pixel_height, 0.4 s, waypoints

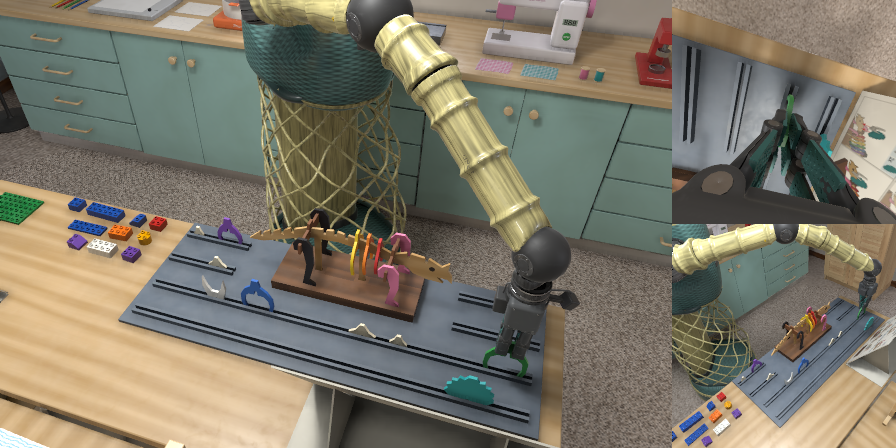R 314 835 620, 0 100 0, -32 0 -95, 6. Base. Camera 935, 0 66 75, 100 1 0

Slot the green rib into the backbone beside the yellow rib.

R508326144500509500494
